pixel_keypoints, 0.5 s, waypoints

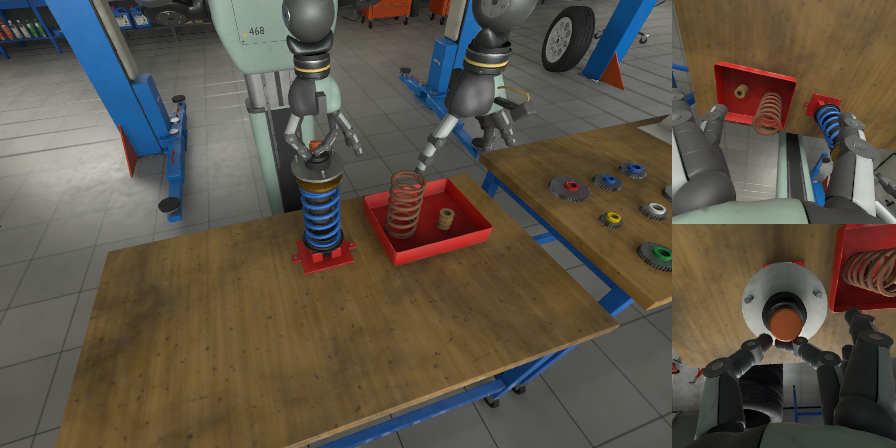R -37 -147 620, 2 71 70, 96 -22 20, 2, tips 0 -23 143, 23 75 146, 0 -3 139, -23 80 145. L 218 -126 558, 2 70 72, -90 32 -29, 126, tips 0 76 145, 23 -102 129, 0 -74 146, -23 -100 131. Base. Camera 686, -2 -70 -72

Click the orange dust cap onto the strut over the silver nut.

R478299507478390507485388505t500532482i500503498m500472475r500498501 L639295501t500499500i500500500m500500500r500497498 B500500500
